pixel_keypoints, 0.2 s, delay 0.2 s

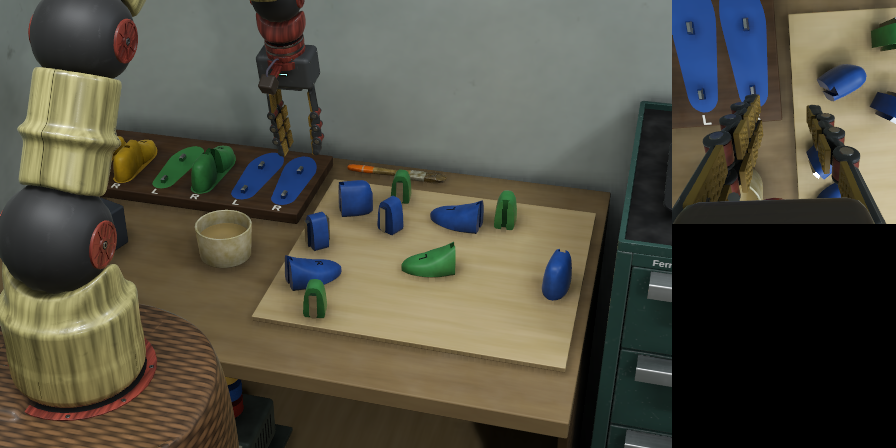R -61 -142 1911, 11 77 63, 95 11 -30, 44. Base. Camera 1822, -2 -85 -53

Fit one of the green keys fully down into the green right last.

R528280518512371511548375514 B500500500
